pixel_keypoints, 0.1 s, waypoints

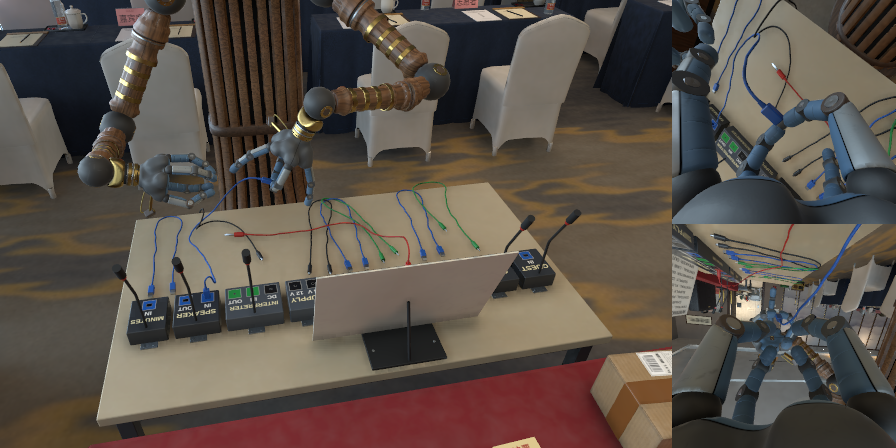R -350 -115 1408, 92 7 39, -5 -95 29, 38, tips 0 -29 179, 29 0 179, 0 29 179, -29 0 178. L -181 -110 1457, -49 71 50, -3 -59 80, 5, tips 0 12 160, 116 0 177, -1 -13 160, -115 0 177. Base. Camera 965, 0 -80 -60

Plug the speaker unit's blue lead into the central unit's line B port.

R354438521401447512398422509t500500500i501500500m500500500r500500500 L461400506438440505438446511t500486488i500500500m501522481r500500500 B500500500
